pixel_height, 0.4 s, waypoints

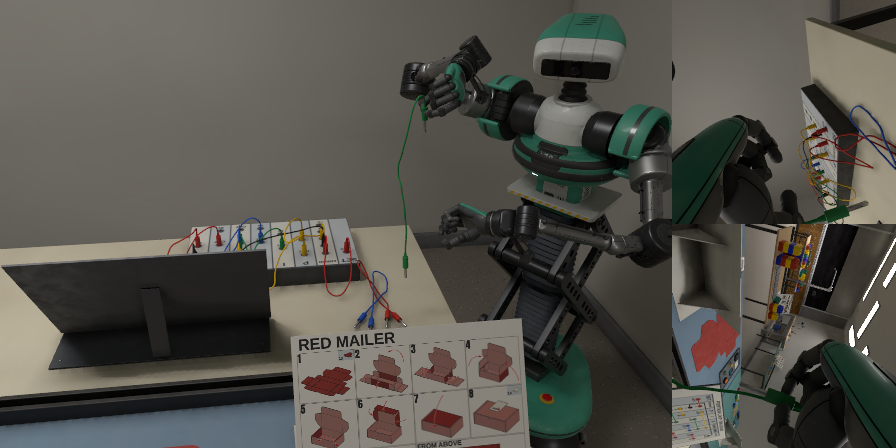R 188 401 1253, -87 44 -21, 23 -1 -97, 2, tips 18 34 106, 19 57 107, 7 45 63, -10 44 56, -22 42 50. L 252 713 1237, -90 44 -2, 2 0 -100, 18, tips 17 -24 107, 17 -70 108, 6 -43 74, -10 -40 66, -21 -39 60. Base. Camera 924, 0 48 88, 100 0 0

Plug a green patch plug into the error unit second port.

R420112523500500500498t501507496i501493496m500500500r500500500l501500501 L438238210500500500501t500500500m500500499r500501500l500500500 B500500500
